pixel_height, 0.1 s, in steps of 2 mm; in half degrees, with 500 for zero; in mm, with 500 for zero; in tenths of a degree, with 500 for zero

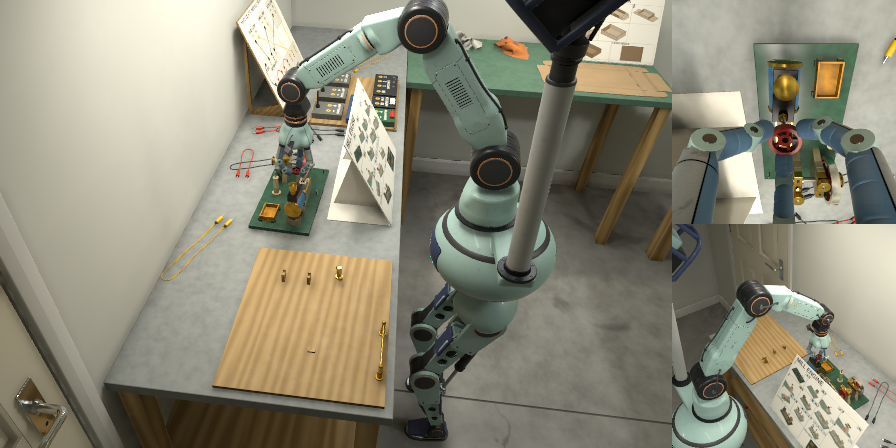R -87 820 1203, 0 100 1, -77 -1 64, 26, tips 0 -19 146, 18 11 146, -20 11 146. Base. Camera 1853, 2 65 76, 100 -3 0

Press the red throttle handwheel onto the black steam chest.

R296170514499500500485t500509496i486494494m514493493 B500500500
